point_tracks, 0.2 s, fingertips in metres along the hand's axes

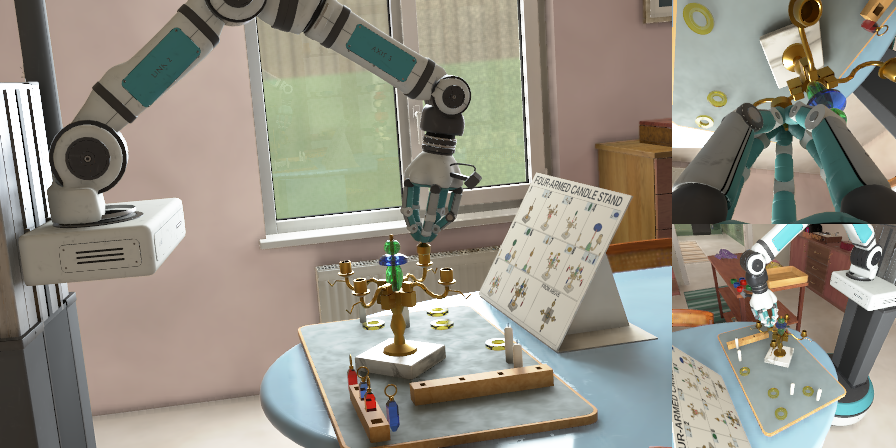R 161 17 1527, -14 97 19, -94 -19 28, 3, tips 0 -8 146, 9 -2 147, 6 9 147, -6 8 148, -9 -2 148. Base. Camera 543, -9 -98 -17
0: (434.2, 167.6, 1.504)
1: (429.8, 233.8, 1.524)
2: (417.6, 231.4, 1.530)
3 thumb: (0.000, -0.008, 0.146)
4 index: (0.009, -0.002, 0.147)
5 middle: (0.006, 0.009, 0.147)
6 ring: (-0.006, 0.008, 0.148)
7 little: (-0.009, -0.002, 0.148)
base: (0.000, 0.000, 0.000)

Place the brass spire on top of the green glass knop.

0: (419.0, 147.6, 1.494)
1: (413.1, 214.5, 1.510)
2: (402.2, 212.5, 1.513)
3 thumb: (-0.001, 0.001, 0.141)
4 index: (-0.005, 0.002, 0.138)
5 middle: (-0.001, -0.003, 0.139)
6 ring: (0.003, -0.003, 0.140)
7 little: (0.004, 0.002, 0.140)
